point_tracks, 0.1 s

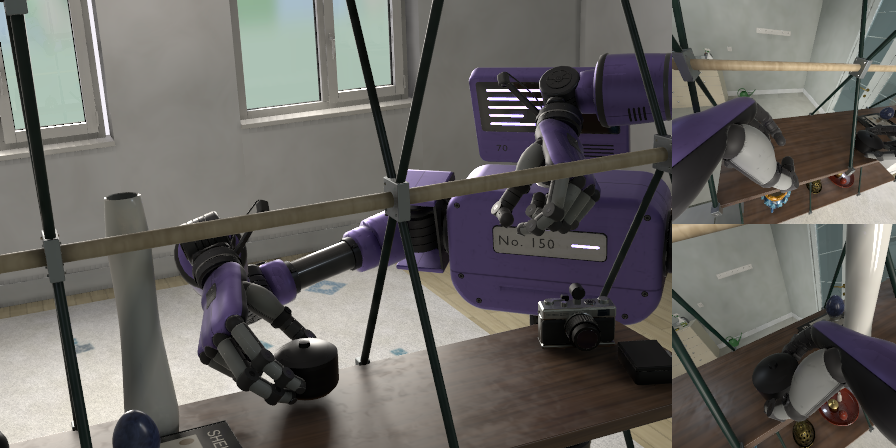R -59 249 1531, 76 65 -6, -34 31 -89, 97, tips 26 17 218, 41 141 219, 11 140 219, -18 76 98, -39 74 89. L 330 12 1677, -55 83 2, -37 -26 89, 16, tips 29 -52 195, 30 -112 198, 11 -75 130, -17 -71 115, -37 -68 104. Camera 742, -6 -95 -30
0: (247.2, 323.1, 1.539)
1: (312.8, 354.0, 1.583)
2: (287.2, 385.3, 1.479)
3: (0.026, 0.017, 0.218)
4: (0.041, 0.141, 0.219)
5: (0.011, 0.140, 0.219)
6: (-0.018, 0.076, 0.098)
7: (-0.039, 0.074, 0.089)
10: (547.5, 175.5, 1.675)
11: (506.6, 226.7, 1.693)
12: (517.0, 231.9, 1.661)
13: (0.029, -0.052, 0.195)
14: (0.030, -0.112, 0.198)
15: (0.011, -0.075, 0.130)
16: (-0.017, -0.071, 0.115)
17: (-0.037, -0.068, 0.104)

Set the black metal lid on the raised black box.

0: (247.9, 326.6, 1.542)
1: (311.8, 359.6, 1.579)
2: (289.0, 386.8, 1.488)
3: (0.028, 0.037, 0.217)
4: (0.040, 0.131, 0.219)
5: (0.011, 0.132, 0.218)
7: (-0.038, 0.073, 0.089)
10: (547.6, 175.7, 1.675)
11: (506.7, 226.9, 1.693)
12: (517.1, 232.1, 1.661)
15: (0.011, -0.076, 0.129)
17: (-0.036, -0.068, 0.104)
